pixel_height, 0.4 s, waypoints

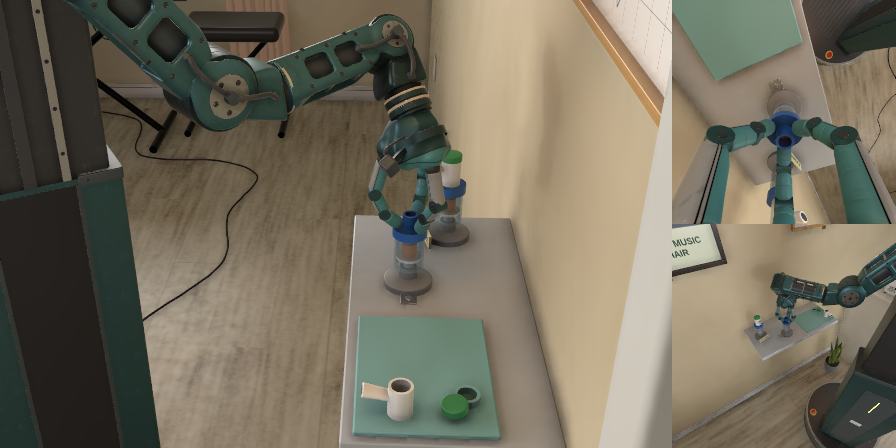R 101 599 1076, 0 100 0, -58 0 82, 26, tips 0 -21 152, 17 10 151, -19 11 152. Base. Camera 702, 0 49 87, 100 1 0

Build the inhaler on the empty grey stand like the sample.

R409217104500396500505t500497501i503501502m499501501 B500500500
